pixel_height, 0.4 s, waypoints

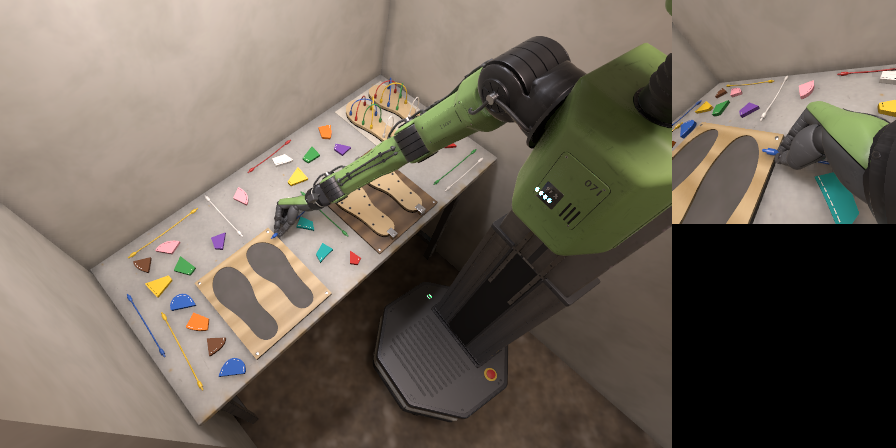R -157 1086 588, -40 67 -63, -75 16 64, 0, tips 15 40 125, 16 53 126, 6 44 72, -10 40 64. Base. Camera 1105, 1 87 49, 100 -1 0

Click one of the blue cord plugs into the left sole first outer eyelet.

R278230019t501512495i502487495m500500495r500500495 B500500500
